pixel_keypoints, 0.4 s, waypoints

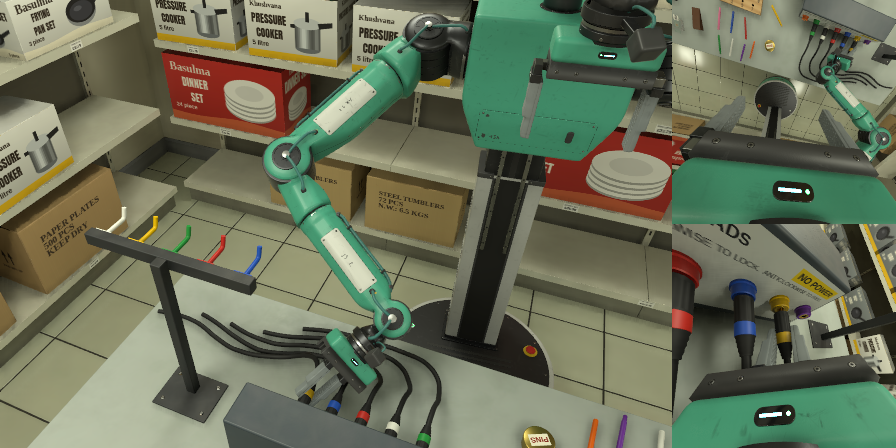R -53 312 960, -76 65 -6, -61 -74 -28, 20. L 298 -113 651, 0 78 63, -96 -17 21, 110. Camera 921, 1 -78 -63

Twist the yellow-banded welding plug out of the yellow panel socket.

R523682508477752504471741510 L771217500685352500796374500
